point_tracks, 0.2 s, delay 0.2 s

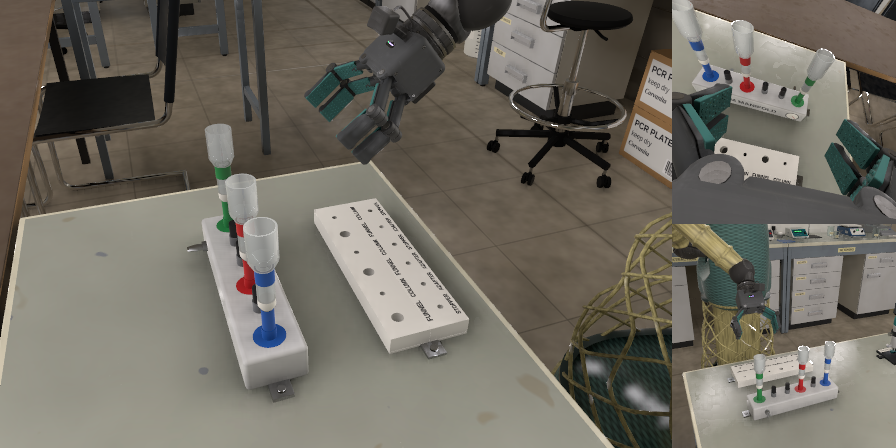R -5 -117 712, -73 67 16, -33 -54 77, 112. Camera 497, 1 -82 -57
0: (404.1, 58.0, 0.694)
1: (350.3, 151.8, 0.662)
2: (314.8, 106.9, 0.763)

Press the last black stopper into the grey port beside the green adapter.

done
